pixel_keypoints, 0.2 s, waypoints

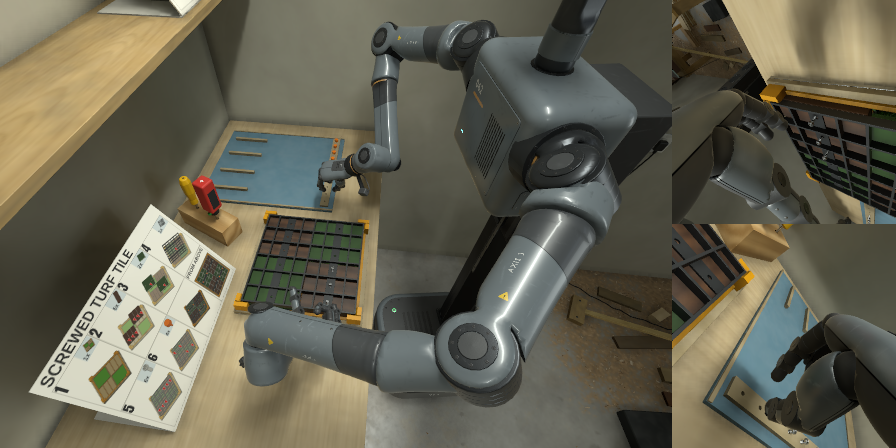R -21 -119 1102, -8 35 93, -98 -21 -1, 8, tips 17 29 123, 25 63 125, 6 44 75, -13 41 67. L -55 182 795, -1 -60 80, -77 -51 -39, 94, tips 17 8 123, 29 -101 125, 6 -103 125, -13 -40 67. Base. Camera 1726, 0 -63 -77

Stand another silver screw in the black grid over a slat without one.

R494400533496429530488427530t500500500i500500500m500500499r500500499 L473683499455598498495630501t500500500i500500500m500500500r500500500 B500500500
